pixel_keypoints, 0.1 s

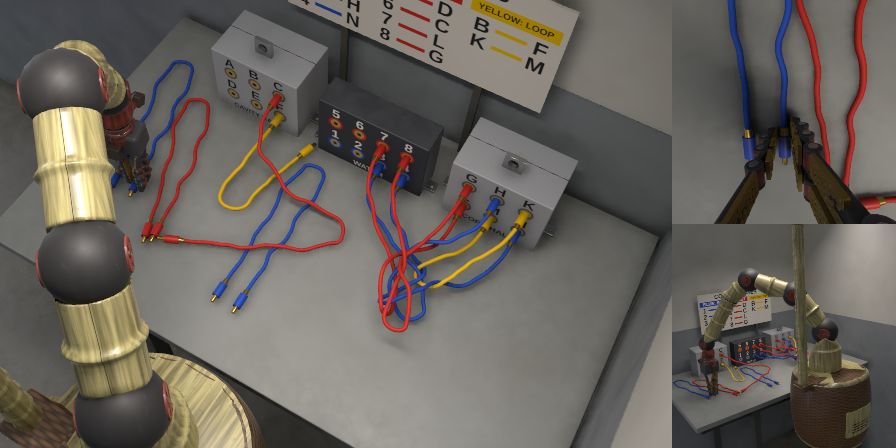R -420 -99 1692, -2 50 87, 97 23 -11, 17. Base. Camera 1450, 2 -50 -87

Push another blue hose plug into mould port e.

R290381502298428501306432502 B500500500
